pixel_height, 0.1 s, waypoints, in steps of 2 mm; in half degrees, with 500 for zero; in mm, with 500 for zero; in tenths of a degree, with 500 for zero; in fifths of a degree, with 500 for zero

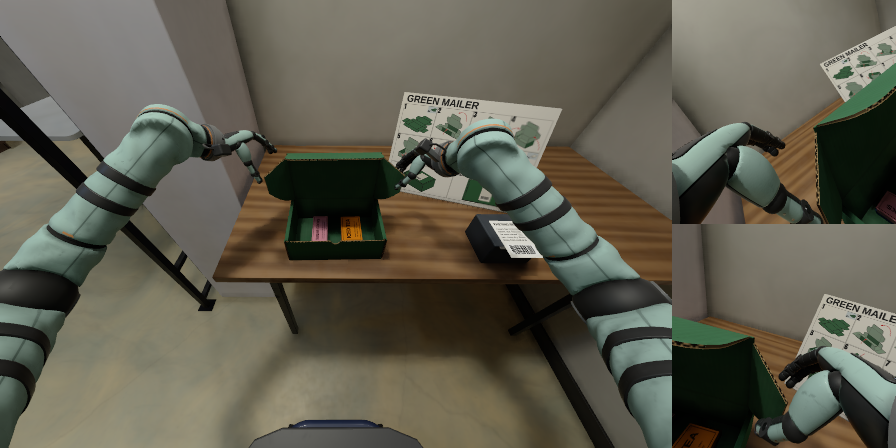R 151 318 446, -52 84 14, 18 -5 98, 50, tips 13 8 104, 17 71 105, 3 71 105. L -167 294 464, 43 89 16, -21 27 -94, 80, tips 13 7 104, 17 -86 105, 3 -85 105. Base. Head 0 34. Camera 1279, 0 74 68, 100 0 0

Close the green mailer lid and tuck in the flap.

R399176481498493498501t500500500i500500499m500500500 L269161492509522509501t500501500i500500500m500500500 B500500499 E502500
